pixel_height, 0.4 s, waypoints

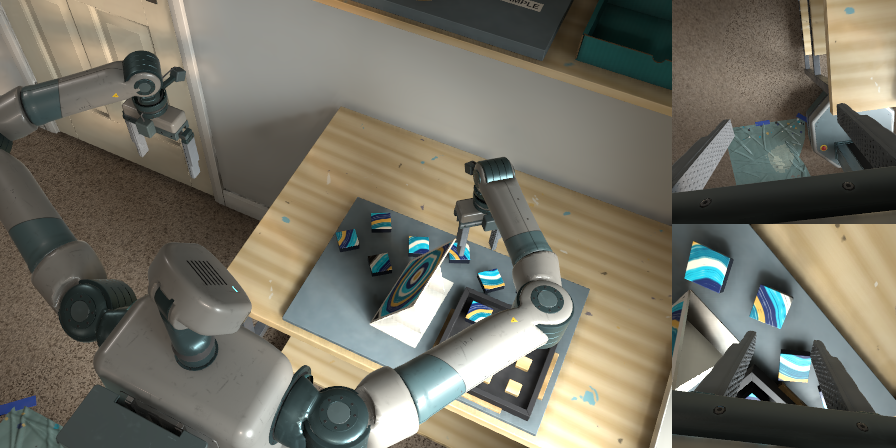R 313 1483 985, 0 100 -2, 98 1 21, 68. L -389 1278 1084, 0 100 0, 89 0 -46, 128. Base. Camera 1578, -1 82 58, 100 1 0

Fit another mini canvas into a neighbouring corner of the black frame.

R459243064502528499500 L167159300 B500500500
